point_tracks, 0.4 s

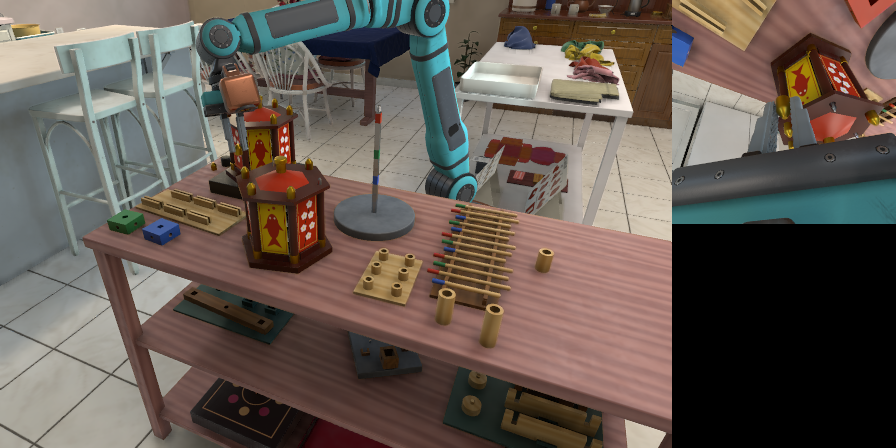R -219 -174 1021, 16 98 15, 92 -21 34, 16. Camera 1336, 0 -86 -51
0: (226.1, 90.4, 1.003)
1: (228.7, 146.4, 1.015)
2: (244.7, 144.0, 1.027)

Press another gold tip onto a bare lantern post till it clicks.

0: (259.8, 87.5, 0.979)
1: (265.2, 144.4, 0.994)
2: (274.1, 143.1, 1.000)
